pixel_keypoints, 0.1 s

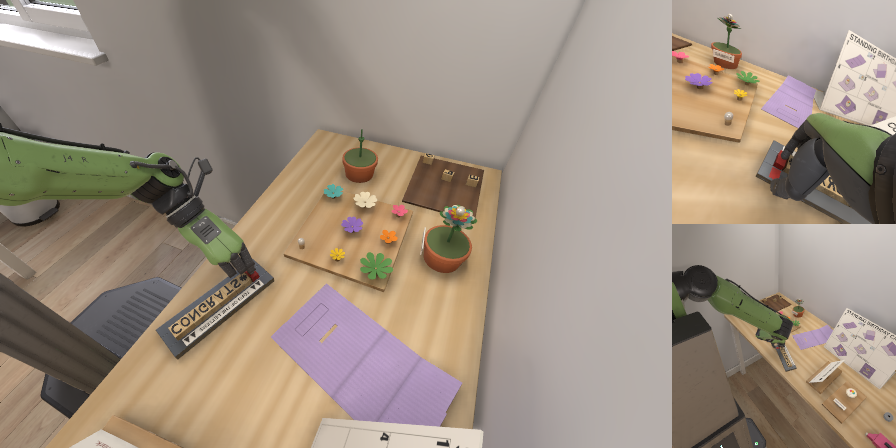R -189 78 640, 13 58 80, 74 49 -47, 19, tips 14 23 124, 15 71 126, 7 43 74, -10 40 66. Base. Camera 565, -1 -67 -74

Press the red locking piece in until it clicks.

R380509505399552502410565506t500500500i499499501m500500500r500500500 B500500500
